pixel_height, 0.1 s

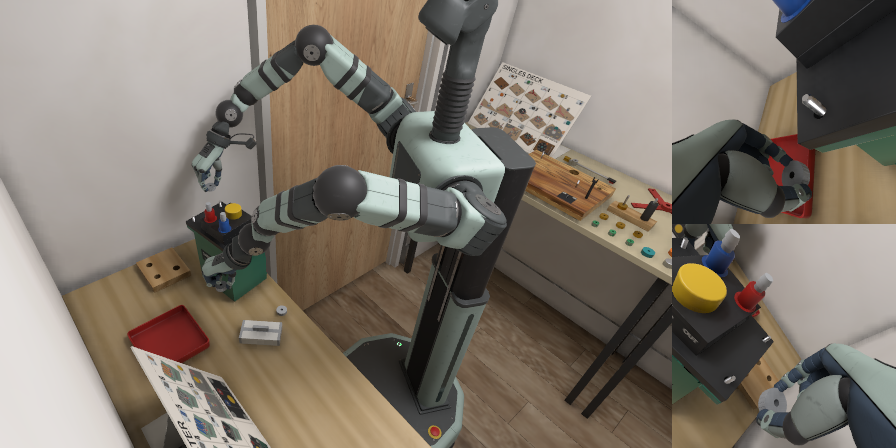R -302 730 1000, 0 100 0, -66 0 -75, 13, tips 12 21 104, 12 55 106, 5 38 53, -9 36 47. L -232 830 735, 0 100 0, 99 0 -11, 12, tips 12 -22 105, 13 -57 105, 6 -37 57, -8 -35 50. Base. Camera 974, 4 65 76, 100 -6 0

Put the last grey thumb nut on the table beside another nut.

R214194201500517500487t501508498i501491498m500500500r500500500 L220295110500509500488t500495499i501504499m500500500r500500500 B500500500
